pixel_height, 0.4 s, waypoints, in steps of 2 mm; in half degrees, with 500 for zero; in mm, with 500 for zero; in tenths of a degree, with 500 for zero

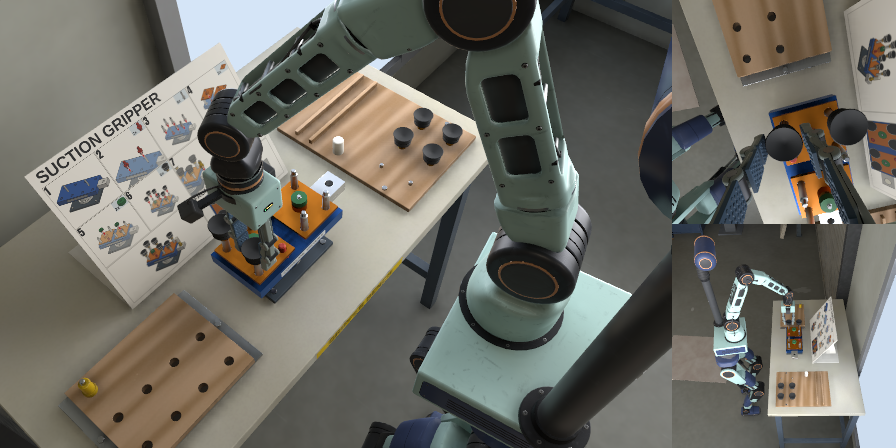R -127 819 525, 0 100 0, -78 0 63, 46. Base. Camera 1794, 0 82 57, 100 0 0

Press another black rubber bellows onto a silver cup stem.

R253243493500500500510 B500500500
